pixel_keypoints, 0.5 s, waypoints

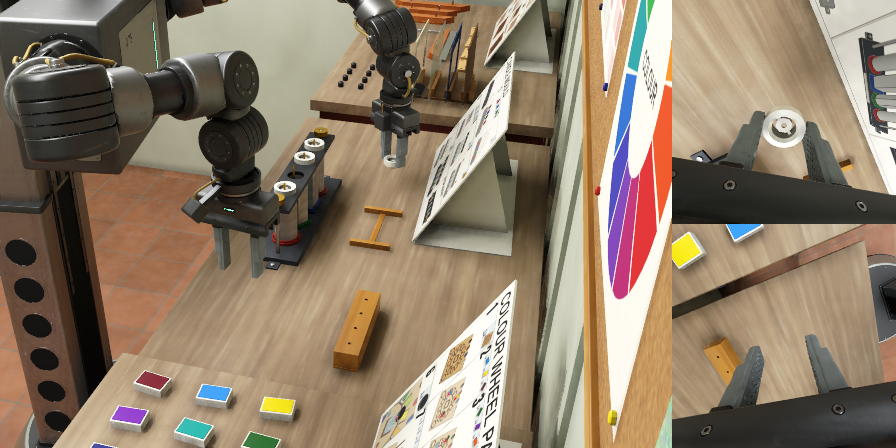R -141 60 1201, -2 85 52, -93 -21 32, 44. L 125 -145 1768, -1 85 52, 57 43 -70, 40. Base. Camera 860, 2 -85 -52

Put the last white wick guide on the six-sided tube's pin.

R401453500 L502283412504370422499365408 B500500500
